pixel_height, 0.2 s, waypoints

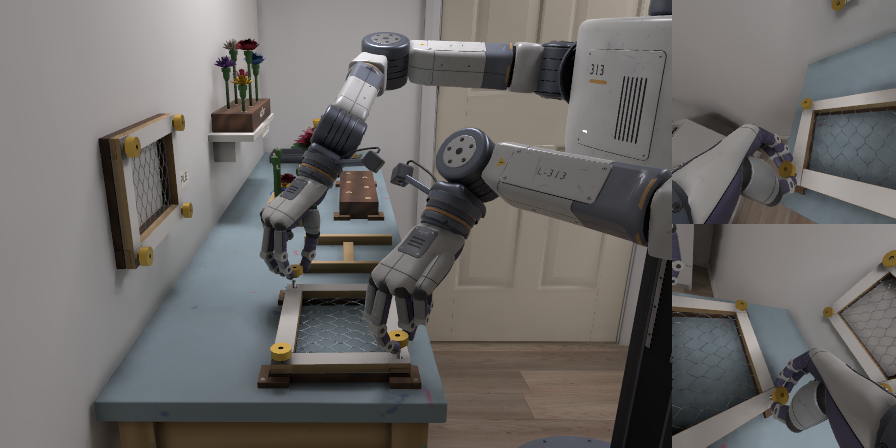R -66 340 798, 1 100 0, -77 1 -63, 18, tips 14 28 124, 24 61 125, 6 62 125, -10 43 56, -22 42 51. L 74 341 593, 0 100 0, 77 0 63, 17, tips 15 -31 124, 24 -63 125, 5 -63 125, -10 -42 56, -22 -42 51. Base. Camera 399, 0 32 95, 100 0 0

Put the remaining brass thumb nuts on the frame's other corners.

R293267057499501501486t500513497i499494498m500494497r500500500l500500500 L398333058500501501485t502484495i499507498m500508497r500500500l501501500 B500500500
